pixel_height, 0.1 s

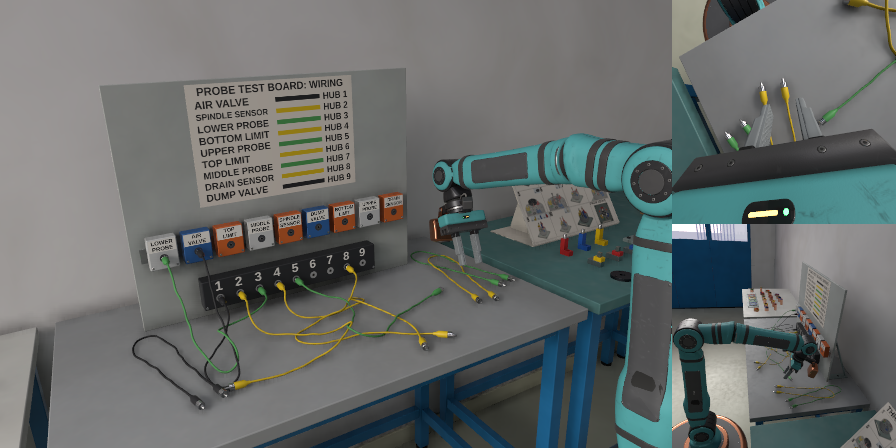R 316 483 1181, 12 89 -44, -97 0 -26, 33. Base. Camera 582, -2 30 95, 100 5 0

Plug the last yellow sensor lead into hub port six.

R467260090500504500500 B500500500
